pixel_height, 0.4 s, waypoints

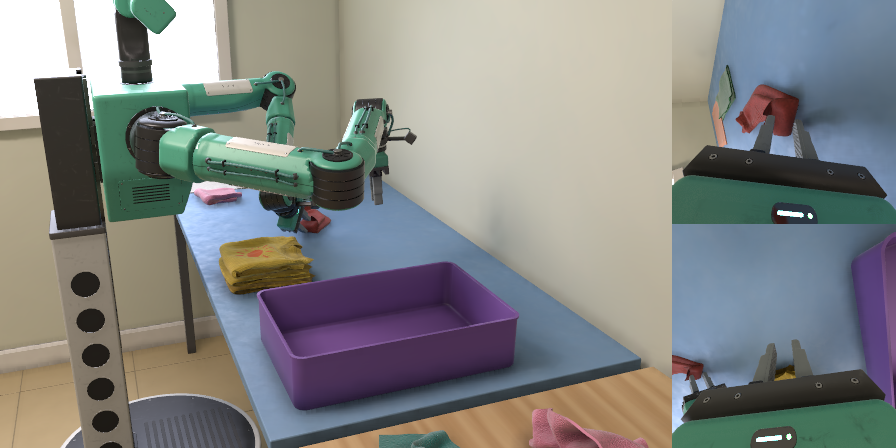R 91 530 1643, 7 100 3, 16 2 -99, 23. L -104 709 1957, 32 64 70, -27 77 -58, 28. Base. Camera 740, -1 34 94, 100 2 0

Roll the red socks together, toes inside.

R376197211 L305224026500500500496 B500500500
